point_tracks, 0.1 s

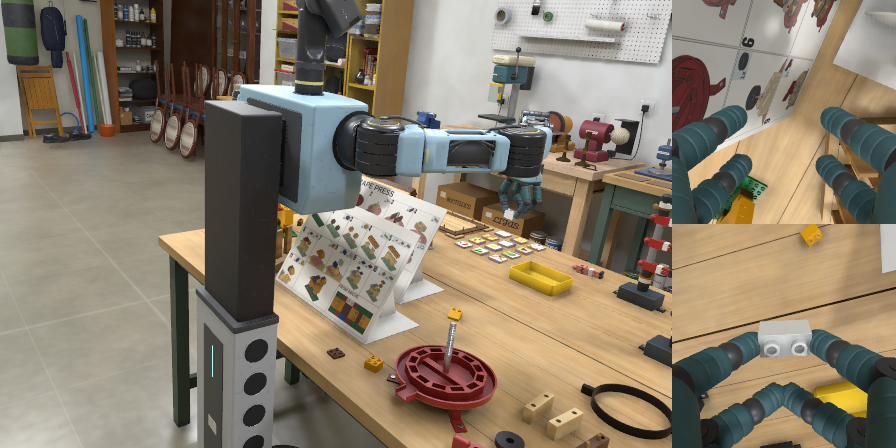R 465 -33 1425, -7 94 33, -40 -33 86, 24, tips 18 -20 130, 19 21 131, -19 4 125, -19 -6 125. L 13 -89 1788, -7 94 33, -53 24 -81, 45, tips 18 30 131, 19 -31 131, -19 -30 131, -19 30 131. Base. Camera 1501, 7 -94 -33
0: (525.2, 164.3, 1.385)
1: (522.6, 212.8, 1.406)
2: (510.8, 207.5, 1.444)
3: (0.018, -0.020, 0.130)
4: (0.019, 0.021, 0.131)
5: (-0.019, 0.004, 0.125)
6: (-0.019, -0.006, 0.125)
10: (342.0, 158.7, 1.749)
11: (333.7, 197.4, 1.762)
12: (344.4, 193.3, 1.815)
13: (0.018, 0.030, 0.131)
14: (0.019, -0.031, 0.131)
15: (-0.019, -0.030, 0.131)
16: (-0.019, 0.030, 0.131)
base: (0.000, 0.000, 0.000)

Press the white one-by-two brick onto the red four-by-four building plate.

0: (525.4, 164.6, 1.384)
1: (520.7, 212.3, 1.411)
2: (512.9, 208.7, 1.436)
3: (0.018, 0.008, 0.117)
4: (0.018, -0.022, 0.103)
5: (-0.019, -0.019, 0.110)
6: (-0.019, 0.017, 0.110)
10: (341.9, 158.8, 1.749)
11: (333.6, 197.5, 1.762)
12: (344.3, 193.4, 1.815)
13: (0.018, 0.031, 0.131)
